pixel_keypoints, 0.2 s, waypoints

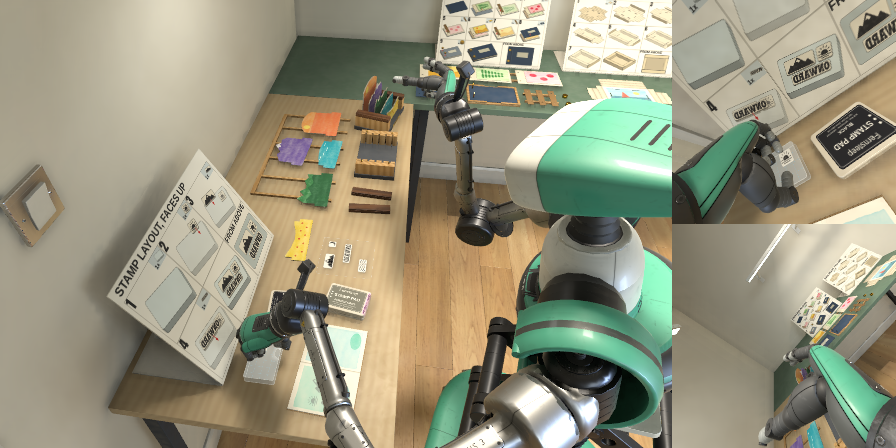R 178 -348 1066, -74 -46 50, 68 -50 54, 96, tips 15 -12 123, 23 106 124, 6 106 125, -10 40 66, -21 39 60. L -143 254 966, 6 68 73, 99 6 -14, 17, tips 17 -25 107, 17 -69 108, 6 -44 74, -10 -40 66, -21 -40 59. Base. Camera 878, 0 -72 -70

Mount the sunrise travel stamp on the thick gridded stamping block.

R621296500t500500500i500500500m500500500r500500500l500500501 L424640503447688499427685502t500500500i501500500m500500500r500500500l499500500 B500500500
